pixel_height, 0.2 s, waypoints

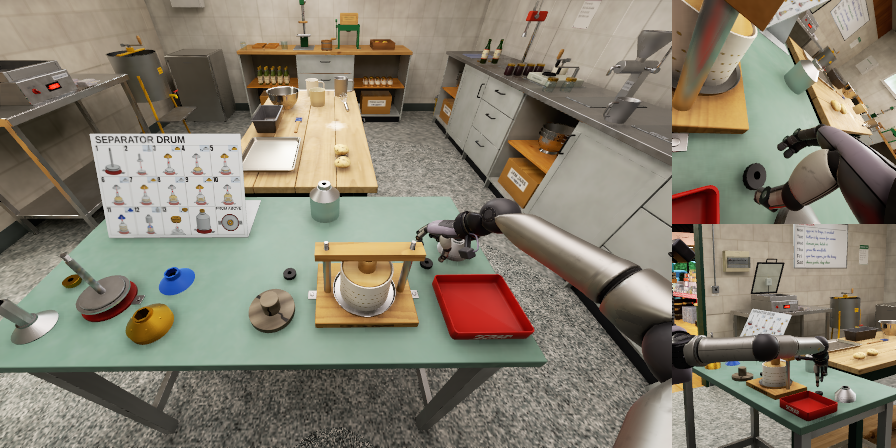R 249 493 449, -1 100 0, -64 -1 77, 51, tips 13 8 105, 20 71 105, 5 71 106, -8 34 55. Base. Camera 554, 0 66 75, 100 0 0

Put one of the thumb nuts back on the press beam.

R430250059500500499501t500500500m500500500r500500500 B500500500
